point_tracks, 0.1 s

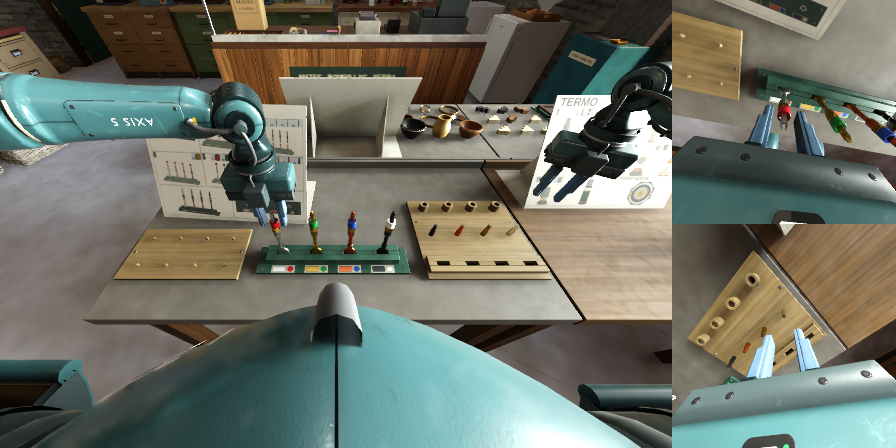R 468 -69 492, 0 64 77, 86 39 -32, 28. L -127 -10 453, 0 65 76, 100 0 0, 30. Base. Head 0 50. Camera 492, 0 -64 -77
0: (597.4, 141.2, 0.400)
1: (535.6, 187.9, 0.500)
2: (561.5, 195.4, 0.484)
10: (256.3, 168.9, 0.361)
11: (284.6, 218.1, 0.453)
12: (259.7, 218.2, 0.453)
base: (0.000, 0.000, 0.000)
head: (0.001, 0.871)

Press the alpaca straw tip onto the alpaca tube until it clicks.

0: (597.5, 141.0, 0.400)
1: (535.6, 187.8, 0.499)
2: (561.5, 195.3, 0.484)
10: (247.6, 145.6, 0.331)
11: (279.9, 203.4, 0.422)
12: (253.2, 203.5, 0.422)
